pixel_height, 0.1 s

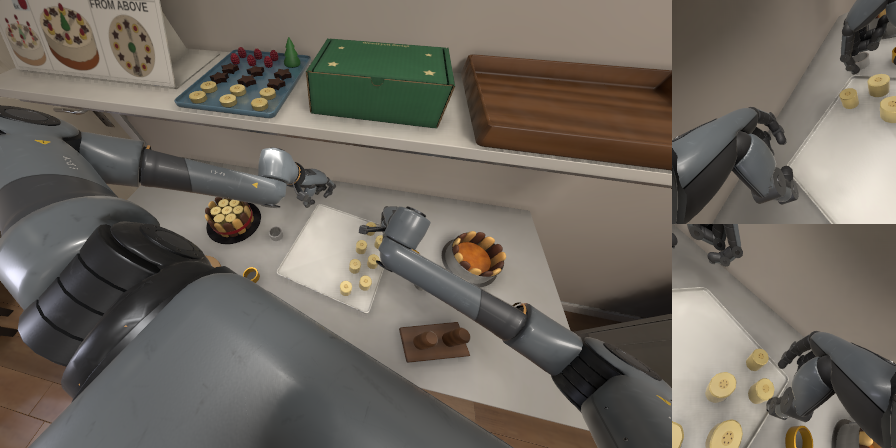R 152 580 361, 1 100 0, 18 0 98, 29, tips 17 15 124, 26 78 125, 6 44 75, -13 40 67. L -56 554 469, 0 100 0, -71 0 -70, 19, tips 17 -22 108, 26 -71 109, 6 -44 75, -13 -40 67. Base. Head 30 56. Camera 660, 0 83 56, 100 0 0

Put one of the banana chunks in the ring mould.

R384232077500500500501t500500500i500500500m500500500r500500500 L318199106500500500501t500500500i500500500m500500499r500500499 B500500500
